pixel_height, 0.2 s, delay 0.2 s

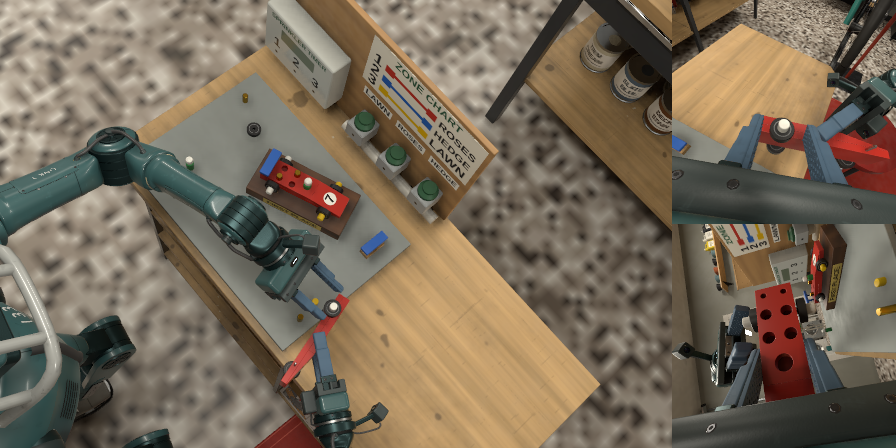R 124 1247 230, -20 0 98, -1 100 0, 44. L 132 1193 292, 68 59 -43, -53 -1 -85, 45. Base. Camera 1420, 12 94 33, 99 -12 0

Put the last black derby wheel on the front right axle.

R317341173500500500490 L301263220500491500500 B500500500
